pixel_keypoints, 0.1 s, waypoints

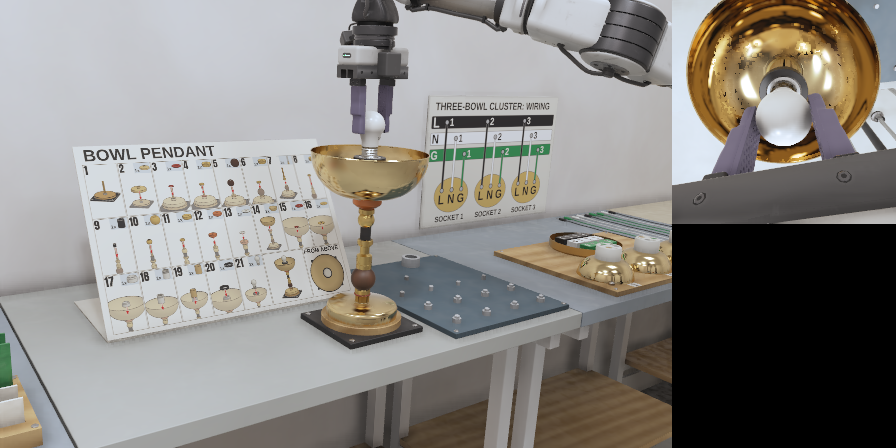R 56 -157 1069, -3 97 23, 76 -13 64, 43. Base. Camera 425, 4 -97 -23

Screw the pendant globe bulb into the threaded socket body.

R537241501521358504546356498 B500500500
